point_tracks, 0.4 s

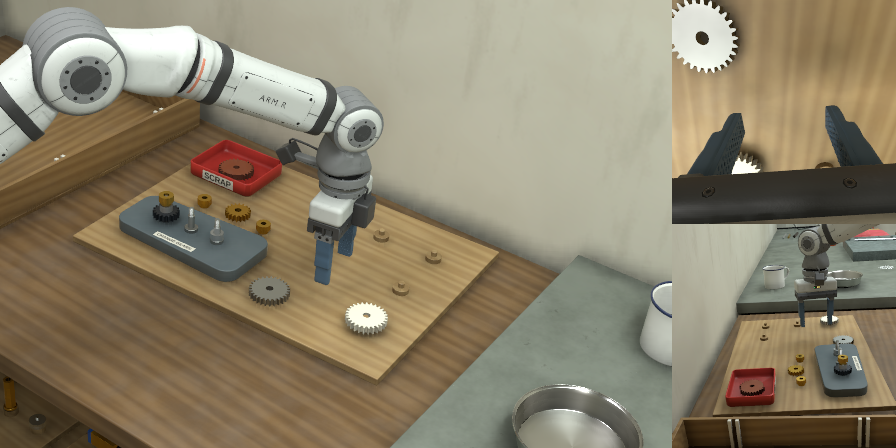R -2 51 1563, -9 83 55, 41 -48 78, 68. Base. Camera 948, 9 -84 -54
0: (341.3, 186.7, 1.497)
1: (320.3, 275.7, 1.529)
2: (346.0, 244.0, 1.598)
base: (0.000, 0.000, 0.000)

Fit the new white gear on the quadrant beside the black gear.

0: (372.1, 217.7, 1.440)
1: (345.6, 308.1, 1.473)
2: (378.7, 277.1, 1.538)
